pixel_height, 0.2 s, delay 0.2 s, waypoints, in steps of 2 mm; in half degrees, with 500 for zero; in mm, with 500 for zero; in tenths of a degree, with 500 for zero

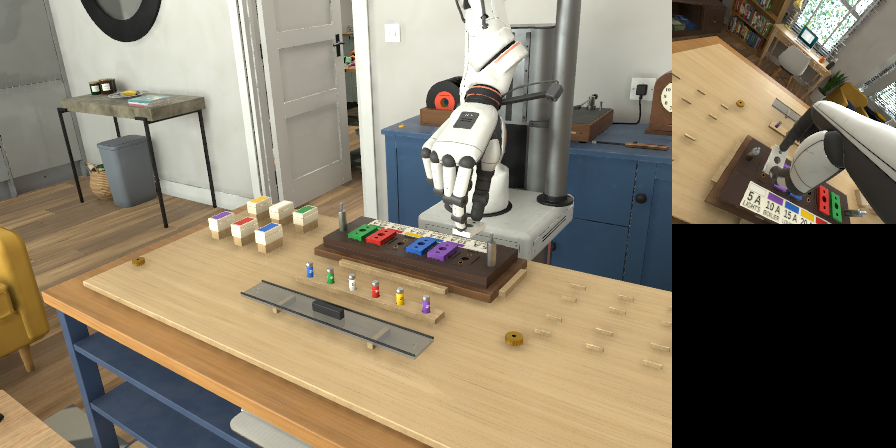R 207 384 952, -2 100 -2, -64 -3 -77, 19, tips 21 37 176, 22 93 178, 9 64 89, -14 61 79, -31 59 73. Base. Camera 1358, -3 37 93, 100 7 0

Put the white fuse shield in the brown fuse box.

R464237466499498501484t501512497i502488497m500499501r500499501l501499501 B500500500
